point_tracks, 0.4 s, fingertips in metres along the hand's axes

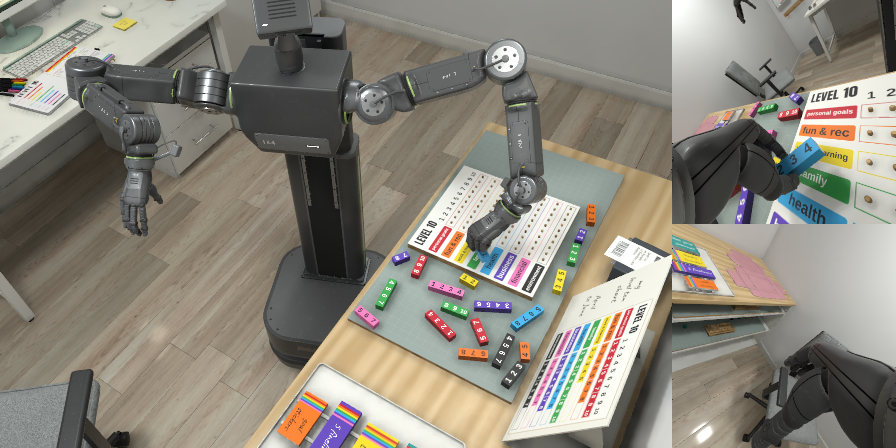R -426 -18 1421, 8 66 75, -21 74 -64, 81, tips 13 -10 103, 18 89 104, 3 90 105, -11 90 102, -24 88 86. L 355 56 1529, 7 67 74, 95 -26 15, 8, tips 13 -25 104, 13 -53 105, 5 -37 59, -8 -30 53, -18 -33 48. Base. Camera 2099, -8 -66 -75
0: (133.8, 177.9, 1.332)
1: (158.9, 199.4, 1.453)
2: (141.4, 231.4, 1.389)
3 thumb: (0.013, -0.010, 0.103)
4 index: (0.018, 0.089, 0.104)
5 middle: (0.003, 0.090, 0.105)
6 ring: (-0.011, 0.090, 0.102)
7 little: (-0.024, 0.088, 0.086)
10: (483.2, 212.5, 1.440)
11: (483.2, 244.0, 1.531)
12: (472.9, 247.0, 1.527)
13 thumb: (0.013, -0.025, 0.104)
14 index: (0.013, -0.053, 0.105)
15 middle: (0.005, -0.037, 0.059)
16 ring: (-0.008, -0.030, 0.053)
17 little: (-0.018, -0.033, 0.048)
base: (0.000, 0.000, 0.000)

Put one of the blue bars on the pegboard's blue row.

0: (133.9, 177.8, 1.332)
1: (159.0, 199.3, 1.453)
2: (141.5, 231.3, 1.389)
10: (510.2, 194.6, 1.478)
11: (507.5, 228.6, 1.564)
12: (499.7, 226.6, 1.571)
13 thumb: (0.013, -0.031, 0.102)
14 index: (0.014, -0.048, 0.103)
